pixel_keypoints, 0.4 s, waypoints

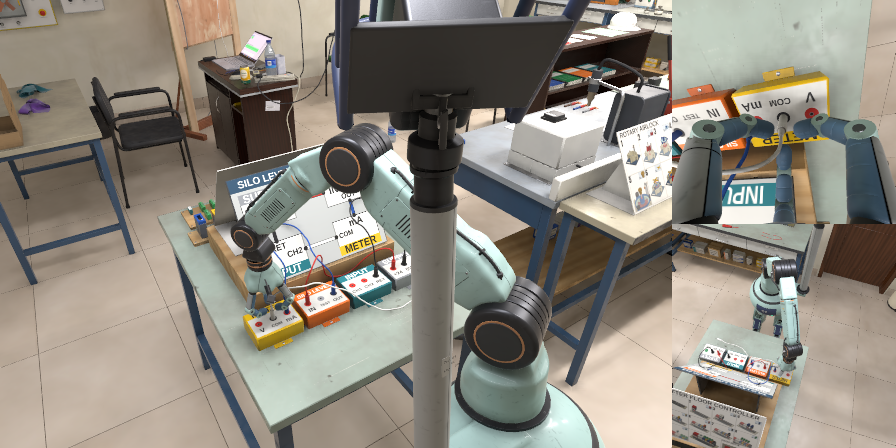R -167 215 1198, 8 80 59, -98 -5 19, 25, tips 0 -20 133, 18 10 132, -17 10 133. Base. Camera 907, -2 -84 -54

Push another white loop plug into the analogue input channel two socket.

R407566449426617457413616457t500500500i499500501m500500500 B500500500
